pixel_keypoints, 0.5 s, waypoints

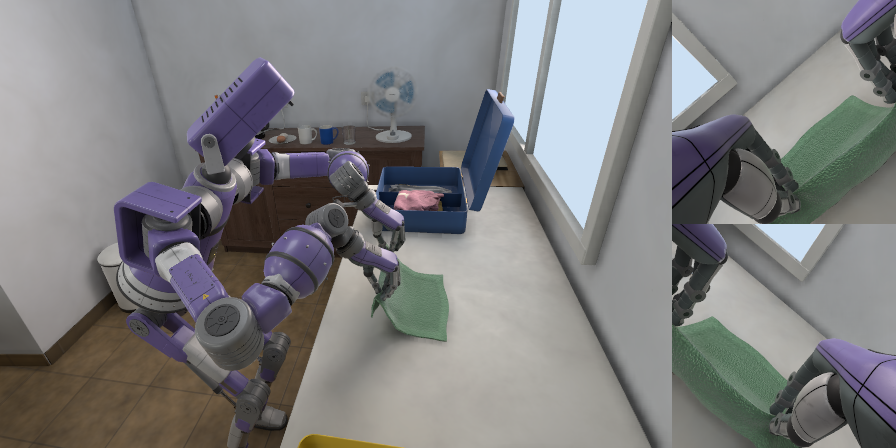R 108 150 900, 12 87 48, 99 -8 -10, 0, tips 15 38 124, 21 52 126, 4 51 126, -13 47 122. L 143 69 1035, 12 87 48, -92 -8 39, 0, tips 16 -36 125, 21 -51 126, 6 -51 125, -13 -47 122. Base. Camera 690, -7 -87 -49

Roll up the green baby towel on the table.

R538493467536563470544562470t505536481i497478489m501488494r500501500 L545447472545508473550509476t504462480i497524488m499511494r500500500 B500500500
